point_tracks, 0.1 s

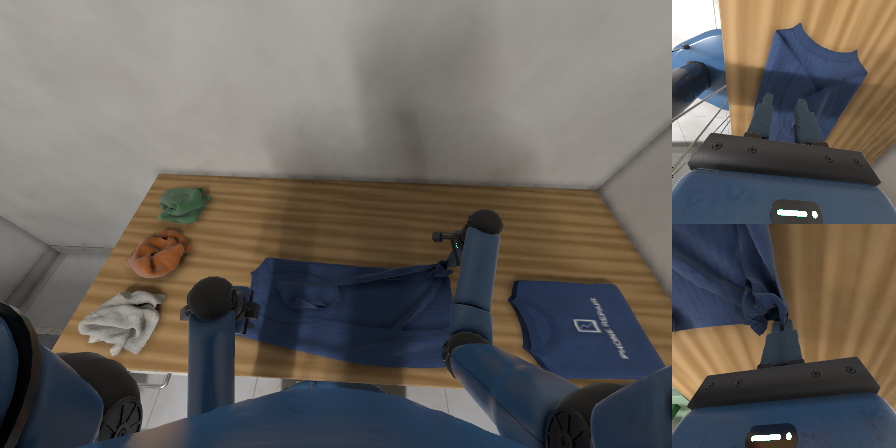R 370 122 864, -1 55 83, 1 -83 55, 3. L -217 231 677, 0 45 89, 5 -89 45, 32. Base. Head 3 54. Camera 1651, 0 -58 -81
0: (466.6, 243.1, 0.764)
1: (452.0, 264.9, 0.858)
2: (450.3, 258.1, 0.871)
10: (231.7, 307.1, 0.570)
11: (250.2, 304.9, 0.689)
12: (246.1, 326.5, 0.665)
base: (0.000, 0.000, 0.000)
head: (0.051, 0.950)

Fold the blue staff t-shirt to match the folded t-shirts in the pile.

0: (464.3, 240.2, 0.782)
1: (450.1, 262.3, 0.874)
2: (449.4, 255.9, 0.887)
10: (231.7, 307.1, 0.570)
11: (250.2, 304.9, 0.689)
12: (246.2, 326.5, 0.665)
head: (0.050, 0.950)
